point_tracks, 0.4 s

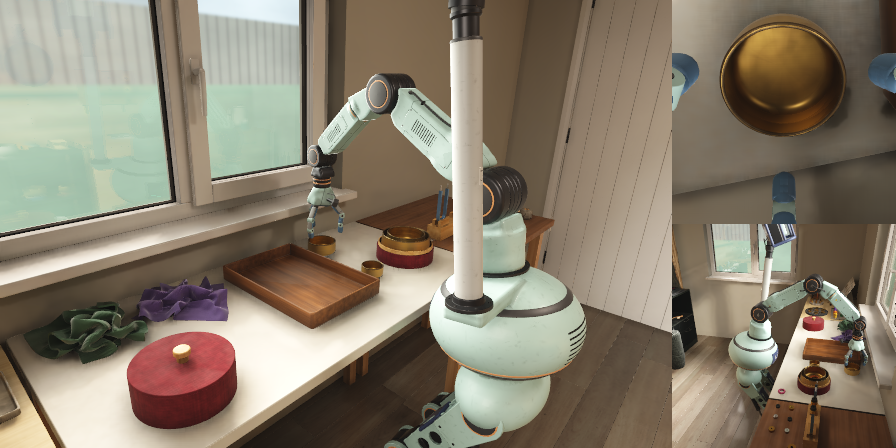R -49 16 1470, -2 95 32, -100 -2 -1, 110, tips 0 -63 147, 54 32 147, -54 31 147. Base. Camera 586, 2 -94 -33
0: (320.8, 193.7, 1.431)
1: (339.5, 228.0, 1.471)
2: (301.6, 227.4, 1.470)
3: (0.000, -0.063, 0.147)
4: (0.054, 0.032, 0.147)
5: (-0.054, 0.031, 0.147)
base: (0.000, 0.000, 0.000)

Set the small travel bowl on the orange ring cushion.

0: (321.1, 195.3, 1.433)
1: (339.7, 229.5, 1.473)
2: (301.7, 228.8, 1.472)
5: (-0.055, 0.032, 0.147)
